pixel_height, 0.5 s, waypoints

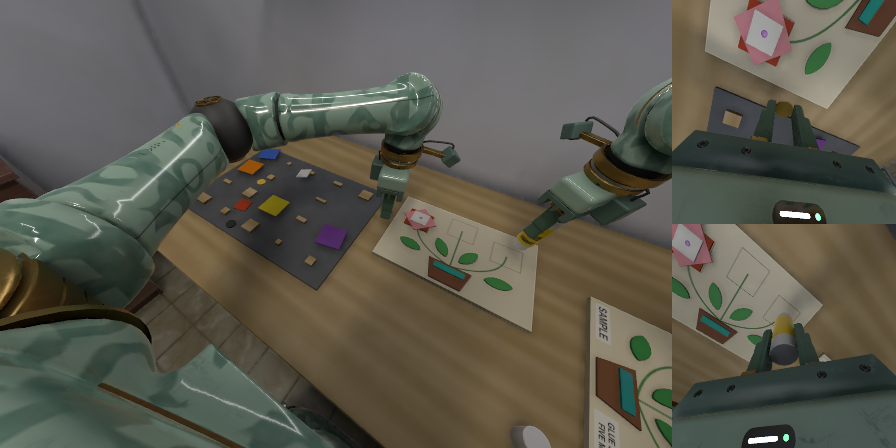R 360 302 257, 2 99 14, 95 -7 32, 29. L 112 349 351, 0 100 0, -34 0 -94, 23. Base. Head 32 49. Camera 413, 0 75 66, 100 0 0

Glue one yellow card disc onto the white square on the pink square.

R541226111500500500490 L421209045500496499498 B500500500
